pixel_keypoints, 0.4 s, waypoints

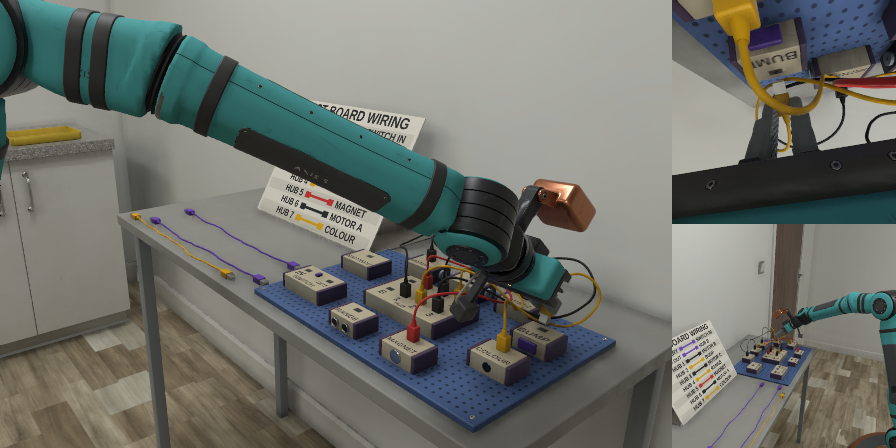R 289 107 828, 58 49 65, -62 -25 74, 14. Camera 1199, 0 -95 -31

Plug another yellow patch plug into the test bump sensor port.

R674561503714622509702615497
